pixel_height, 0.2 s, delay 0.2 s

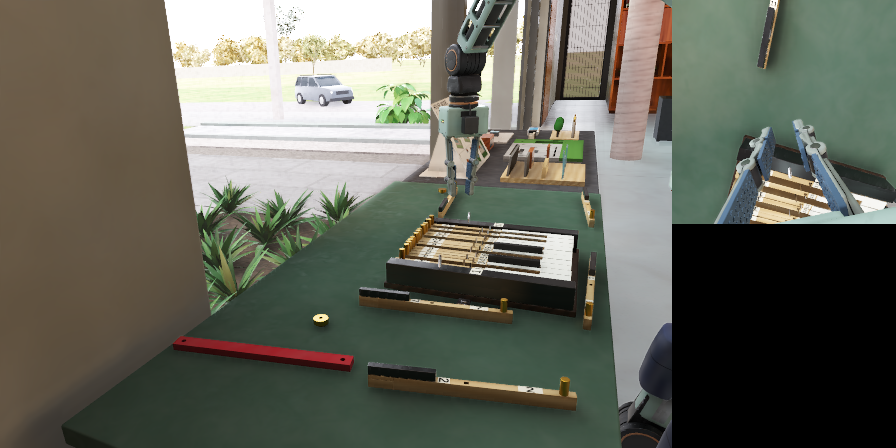R 276 307 1125, 0 100 0, 99 0 13, 29. Base. Camera 405, -2 32 95, 100 5 0

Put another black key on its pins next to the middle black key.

R449183075500542500500 B500500500
